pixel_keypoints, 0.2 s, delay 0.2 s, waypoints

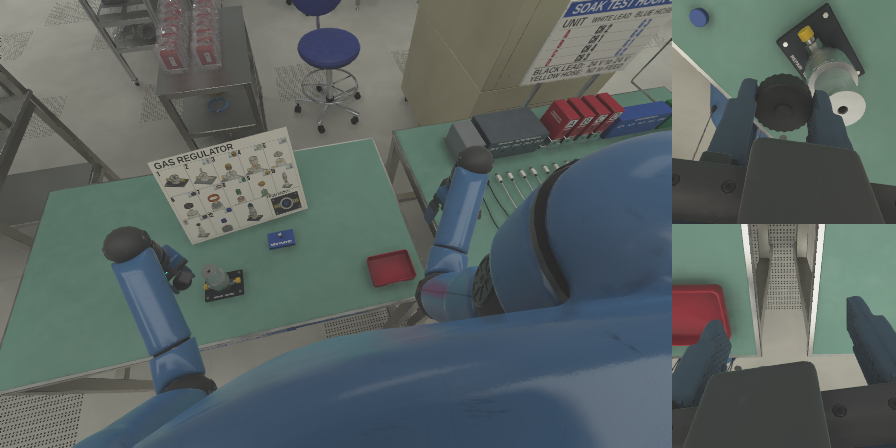R 321 -34 866, 0 49 87, 92 -34 19, 94. L -407 150 765, 1 49 87, 56 -72 40, 42. Base. Camera 916, 0 -49 -87

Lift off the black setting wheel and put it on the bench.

R620446500 L305599540339609528321627540 B500500500
